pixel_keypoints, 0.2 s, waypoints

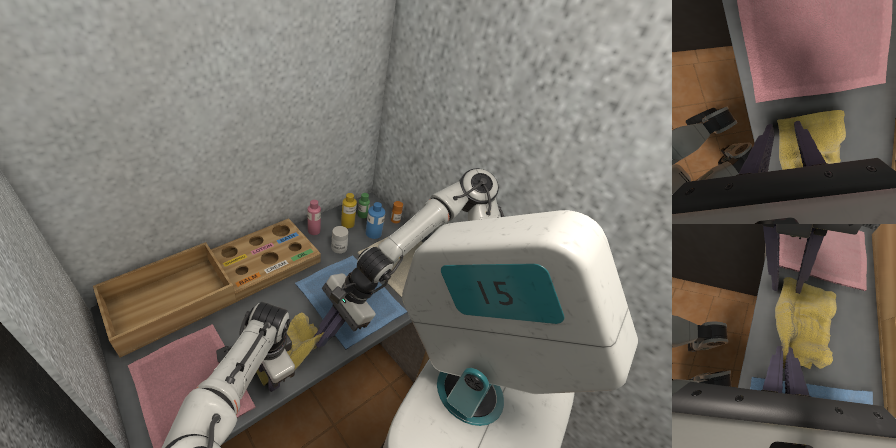R -39 283 946, -47 76 45, -56 -65 50, 5. L -152 347 879, -12 66 74, -56 -66 50, 38. Base. Camera 1666, 4 -75 -66

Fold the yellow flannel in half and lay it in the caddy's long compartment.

R507622501485674503482666499 L433694502427710502439743502 B500500500
